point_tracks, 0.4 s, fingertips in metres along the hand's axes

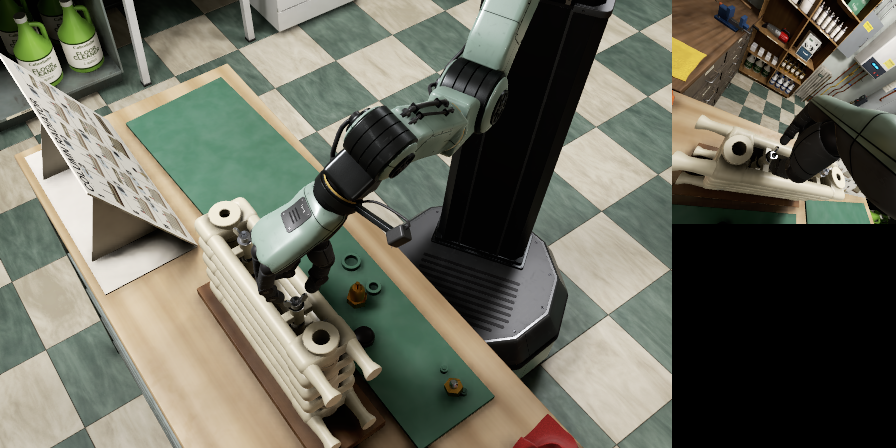R -58 90 993, -1 60 80, -94 26 -21, 16, tips 20 31 149, 20 80 150, 8 53 90, -13 48 80. Base. Camera 1126, 0 -61 -79
0: (289.2, 236.9, 0.897)
1: (305.4, 283.9, 0.997)
2: (280.7, 291.3, 0.989)
3 thumb: (0.020, 0.031, 0.149)
4 index: (0.020, 0.080, 0.150)
5 middle: (0.008, 0.053, 0.090)
6 ring: (-0.013, 0.048, 0.080)
base: (0.000, 0.000, 0.000)

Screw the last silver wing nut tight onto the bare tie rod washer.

0: (289.3, 241.4, 0.904)
1: (303.2, 284.5, 1.007)
2: (283.3, 299.0, 0.992)
3 thumb: (0.019, 0.032, 0.149)
4 index: (0.020, 0.081, 0.150)
5 middle: (0.008, 0.053, 0.089)
6 ring: (-0.013, 0.049, 0.080)
base: (0.000, 0.000, 0.001)
